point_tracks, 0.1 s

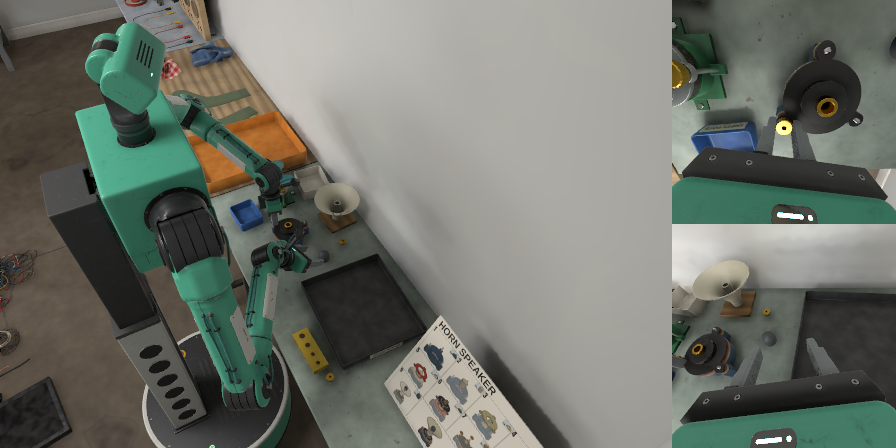R -77 100 1572, 56 3 83, 68 54 -49, 66. L -221 -18 1773, 0 67 75, 27 72 -64, 23. Base. Camera 2183, 0 -67 -75
0: (286.3, 255.5, 1.473)
1: (301.9, 247.0, 1.593)
2: (319.8, 262.5, 1.551)
10: (270.1, 194.1, 1.684)
11: (274.4, 222.2, 1.760)
12: (272.2, 213.7, 1.787)
base: (0.000, 0.000, 0.000)

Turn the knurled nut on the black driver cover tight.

0: (286.3, 255.4, 1.473)
1: (301.9, 247.0, 1.593)
2: (319.7, 262.5, 1.551)
10: (270.1, 193.9, 1.684)
11: (274.9, 223.6, 1.755)
12: (271.7, 212.1, 1.792)
